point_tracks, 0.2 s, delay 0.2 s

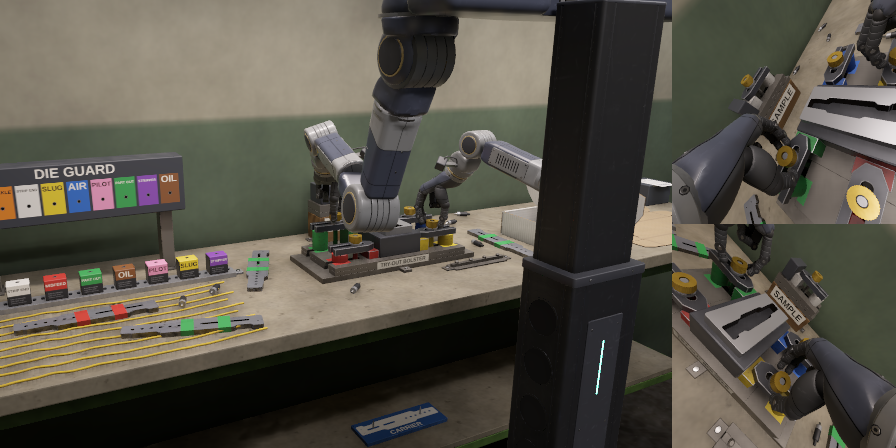R 247 -8 1576, 0 96 26, -67 -20 71, 38, tips 15 20 124, 24 74 126, 6 73 125, -10 40 64, -21 38 58. L 0 -25 1557, 0 96 27, -15 26 -95, 38, tips 15 -20 124, 23 -73 126, 6 -73 126, -10 -40 65, -22 -40 58. Base. Camera 518, 1 -96 -27
0: (433.3, 173.7, 1.544)
1: (440.2, 222.0, 1.555)
2: (422.4, 217.6, 1.596)
3: (0.015, 0.020, 0.124)
4: (0.024, 0.074, 0.126)
5: (0.006, 0.073, 0.125)
6: (-0.010, 0.040, 0.064)
7: (-0.021, 0.038, 0.058)
10: (334.9, 166.4, 1.525)
11: (333.1, 216.0, 1.529)
12: (336.6, 210.4, 1.585)
13: (0.015, -0.020, 0.124)
14: (0.023, -0.073, 0.126)
15: (0.006, -0.073, 0.126)
16: (-0.010, -0.040, 0.065)
17: (-0.022, -0.040, 0.058)
base: (0.000, 0.000, 0.000)

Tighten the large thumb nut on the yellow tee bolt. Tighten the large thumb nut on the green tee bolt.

0: (433.8, 173.7, 1.544)
1: (442.9, 219.8, 1.576)
2: (420.1, 219.6, 1.578)
6: (-0.010, 0.040, 0.066)
7: (-0.021, 0.039, 0.059)
10: (335.9, 166.3, 1.525)
11: (342.7, 215.4, 1.535)
12: (328.7, 210.8, 1.579)
14: (0.023, -0.073, 0.125)
15: (0.006, -0.074, 0.126)
16: (-0.010, -0.040, 0.066)
